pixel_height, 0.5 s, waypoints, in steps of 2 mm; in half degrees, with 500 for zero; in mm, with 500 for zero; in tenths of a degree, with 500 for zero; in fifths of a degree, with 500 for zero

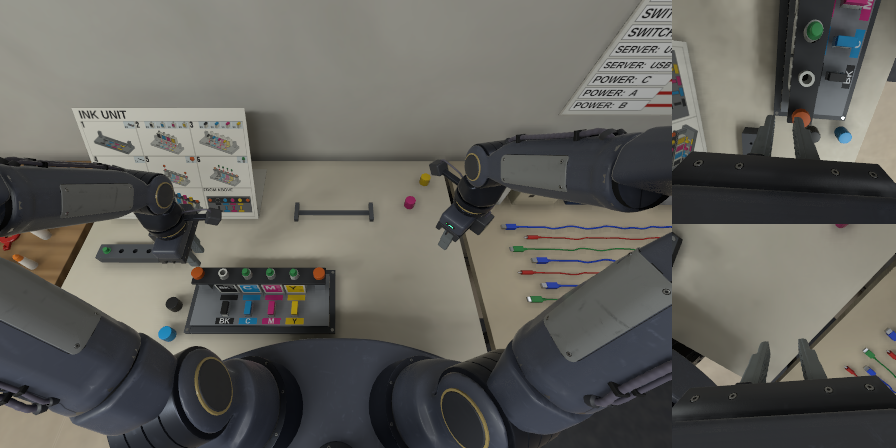R 245 573 334, 0 100 0, 73 0 69, 35. L -310 615 311, 0 100 0, -1 0 -100, 22. Base. Head 0 57. Camera 1546, 0 84 54, 100 0 0

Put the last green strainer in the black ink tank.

R449236486 L126243454500478500500
